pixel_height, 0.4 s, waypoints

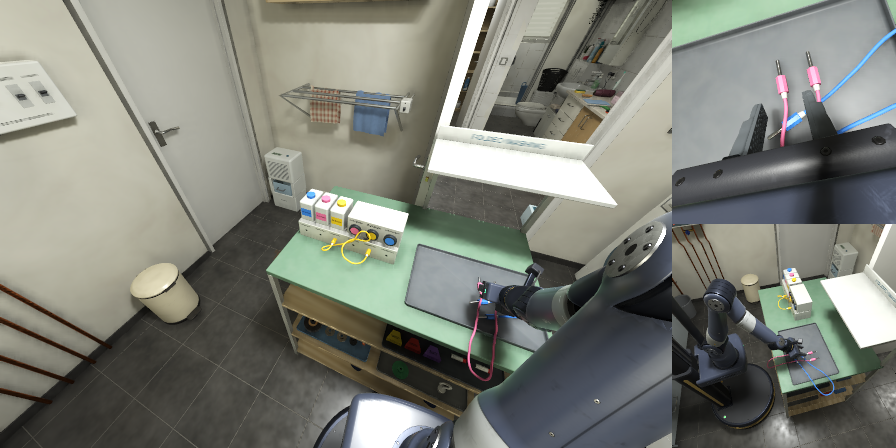R 466 598 363, 23 74 63, 94 0 -35, 42. Base. Camera 671, 0 67 74, 100 0 0

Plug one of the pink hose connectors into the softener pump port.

R507294068503502499500 B500500500
